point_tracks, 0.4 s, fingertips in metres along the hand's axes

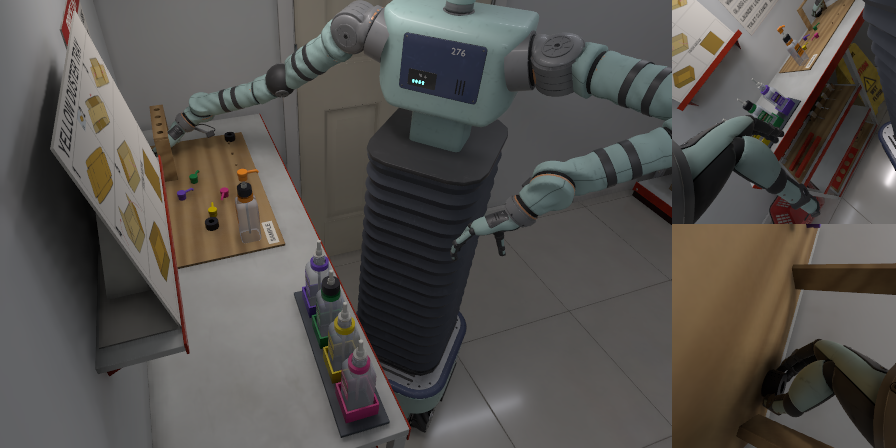R -564 -235 1576, -68 34 65, -37 60 -71, 29, tips 13 18 104, 17 60 105, 4 59 105. L 293 58 1009, -1 76 65, 100 -2 4, 81, tips 13 10 103, 18 -89 104, 3 -90 105. Base. Camera 879, 1 -76 -65
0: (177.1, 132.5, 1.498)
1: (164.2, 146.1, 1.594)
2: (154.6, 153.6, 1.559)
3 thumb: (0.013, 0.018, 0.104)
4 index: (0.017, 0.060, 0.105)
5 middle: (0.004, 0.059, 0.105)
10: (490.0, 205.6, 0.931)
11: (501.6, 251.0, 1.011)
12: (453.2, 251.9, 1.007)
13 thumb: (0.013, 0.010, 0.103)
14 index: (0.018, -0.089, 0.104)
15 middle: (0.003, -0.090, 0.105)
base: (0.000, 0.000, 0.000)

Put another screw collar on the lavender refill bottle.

0: (187.7, 129.9, 1.491)
1: (172.7, 144.9, 1.581)
2: (166.2, 150.0, 1.557)
3 thumb: (0.014, 0.034, 0.101)
4 index: (0.017, 0.049, 0.102)
5 middle: (0.004, 0.052, 0.103)
10: (489.9, 205.8, 0.931)
11: (501.4, 251.1, 1.011)
12: (453.0, 252.0, 1.007)
